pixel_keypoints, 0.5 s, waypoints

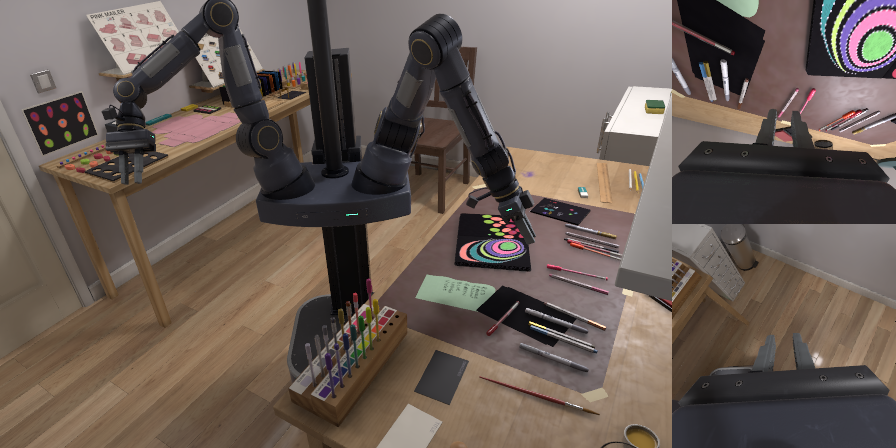R -519 -114 1210, 6 99 -11, -99 7 8, 24. L 489 31 1202, 51 84 19, 39 -43 81, 20. Base. Camera 820, -10 -85 -51

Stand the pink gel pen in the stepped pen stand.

R296363500304431500288433500 L680492569711536551709547555 B500500500
